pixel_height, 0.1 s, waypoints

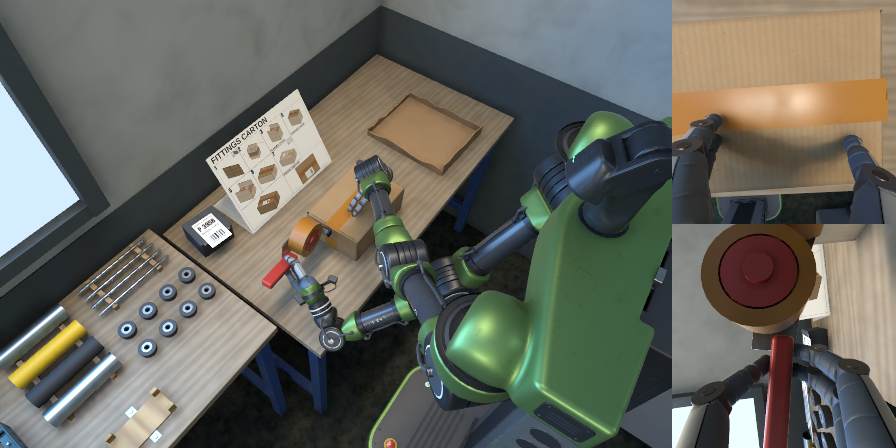R -125 1198 713, -57 6 82, 2 100 -6, 16, tips 0 -19 145, 12 16 145, -12 12 145. L 114 1239 981, -17 97 15, 71 2 70, 126, tips 0 75 145, 12 -74 147, -12 -76 146. Base. Camera 1368, 0 82 58, 100 -1 0

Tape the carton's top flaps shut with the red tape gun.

R291258175500500499485t500525488i500481492m500481491 L368199121499500500500t500501500i500501500m500506502 B500500500
